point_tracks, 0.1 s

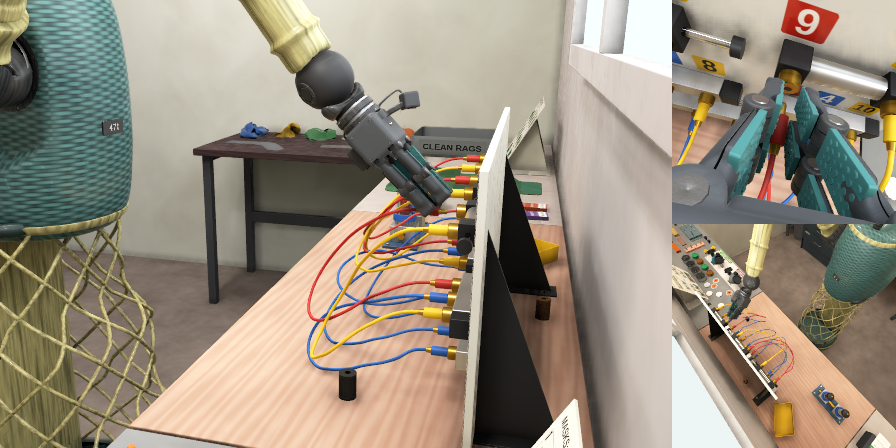R 140 -42 1006, 68 74 0, -28 26 -92, 13. Camera 527, 0 -96 -27
0: (374.9, 134.5, 1.006)
1: (432.0, 192.1, 1.021)
2: (428.6, 197.1, 0.991)

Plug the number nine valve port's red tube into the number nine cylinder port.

0: (377.1, 133.9, 1.006)
1: (433.4, 192.5, 1.015)
2: (431.4, 195.6, 0.997)
